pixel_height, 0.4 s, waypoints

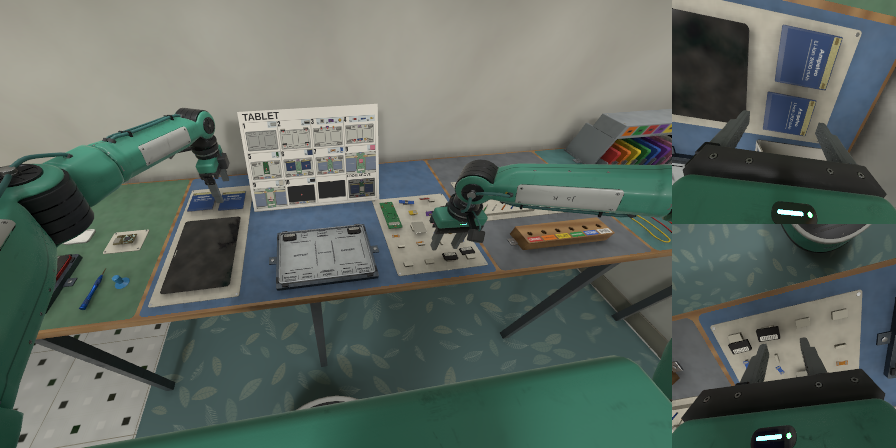R 289 528 410, 1 100 0, -100 1 -8, 46. L -361 508 620, 0 100 -1, -13 1 99, 98. Base. Camera 573, 0 74 67, 100 0 0

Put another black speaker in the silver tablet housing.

R453250029499500500500 L221187065500499500500 B500500500
